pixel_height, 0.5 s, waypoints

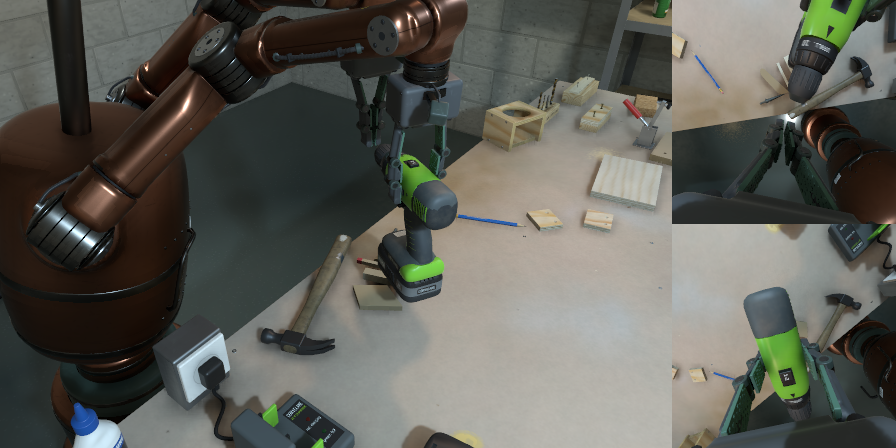R 115 454 742, -2 100 4, -94 0 -35, 56. L 54 444 909, 1 100 0, -90 0 -44, 5. Camera 722, -1 58 81, 100 2 0

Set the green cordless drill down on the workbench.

R439203274500500500491 L376157218497414498533
